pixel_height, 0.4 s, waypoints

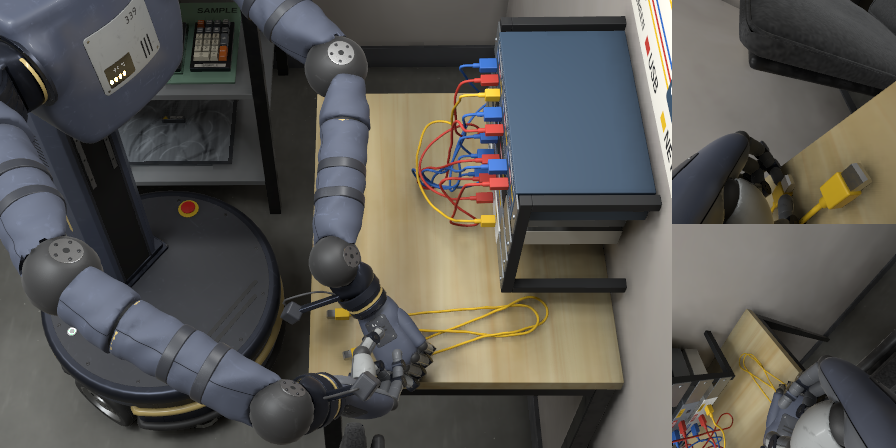R 34 1202 597, 28 27 92, 57 73 -38, 15, tips 15 26 124, 15 67 125, 6 44 74, -10 40 66, -22 39 59. L 79 1394 666, 48 86 15, -31 0 95, 3, tips 18 -33 105, 18 -60 107, 6 -43 71, -10 -40 63, -21 -39 56. Camera 1394, -2 84 55, 100 3 0

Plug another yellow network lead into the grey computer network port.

R386346192500500500499t500500500i500501500m500500500r500500500l500500500 L412351026507512496497t501488495i502512494m500500495r500500496l500499497
